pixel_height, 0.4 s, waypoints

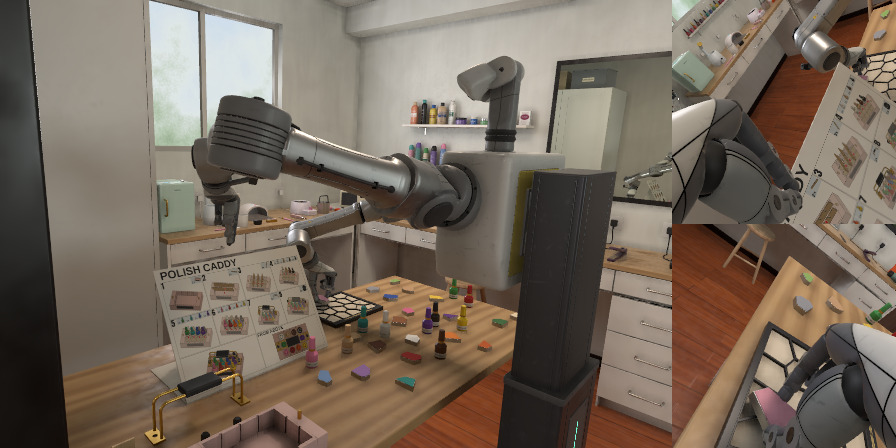R -31 542 1469, 1 100 2, 78 -2 63, 12, tips 15 31 134, 17 72 135, 7 47 71, -11 45 62. L -248 249 1059, 0 100 3, 6 3 -100, 0, tips 17 -40 134, 20 -53 135, 7 -47 74, -11 -44 65. Base. Camera 579, 1 19 98, 100 -3 0

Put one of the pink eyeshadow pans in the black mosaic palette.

R321279097500474500488t501513497i501487497m500501497r499502498 L229237330499500500500t501497499i500497500m500500500r500500500 B500500500
